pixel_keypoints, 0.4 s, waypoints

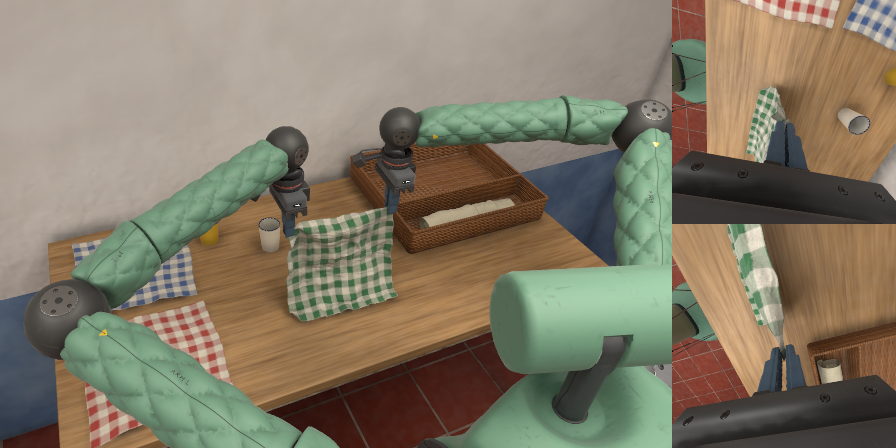R 130 -42 1309, -3 78 63, -35 -60 72, 7. L -105 13 1228, -3 78 62, -41 -58 71, 2. Base. Camera 1019, 4 -78 -63

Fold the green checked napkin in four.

R554371495551441497547434493 L446403493445466495449476491 B500500500
